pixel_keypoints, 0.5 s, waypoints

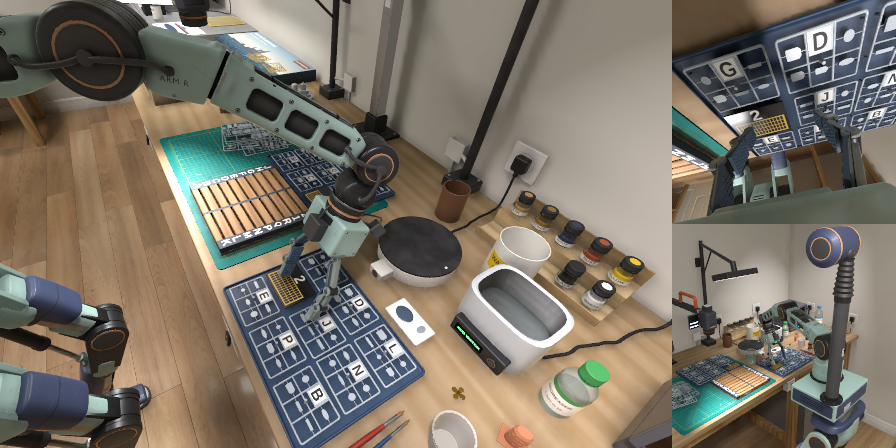R -68 123 624, -44 79 42, 52 61 -60, 99. Base. Camera 1338, 6 -73 -68

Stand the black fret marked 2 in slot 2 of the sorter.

R483502550445545544472608548 B500500500
